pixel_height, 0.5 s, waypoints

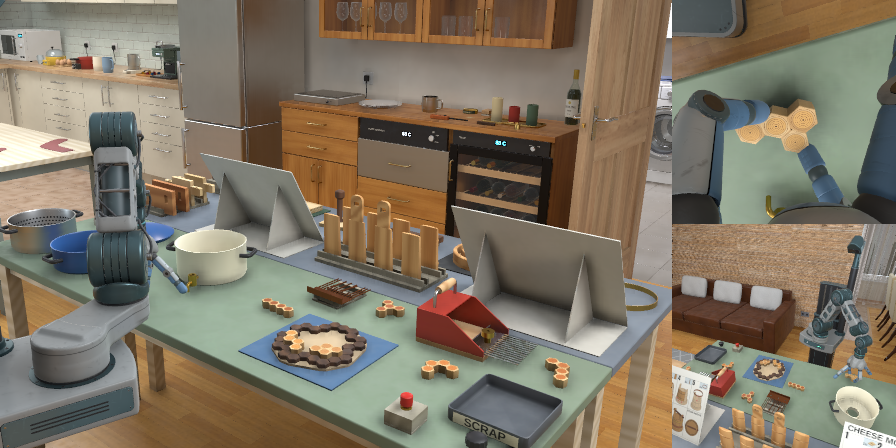R -509 729 1693, 0 100 0, 17 0 99, 47, tips 0 -32 157, 119 0 142, 0 34 157, -119 0 142. Base. Camera 765, 0 31 95, 100 0 0

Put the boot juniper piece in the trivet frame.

R150262121500546500485t500505499i487500509m500493498r513500509
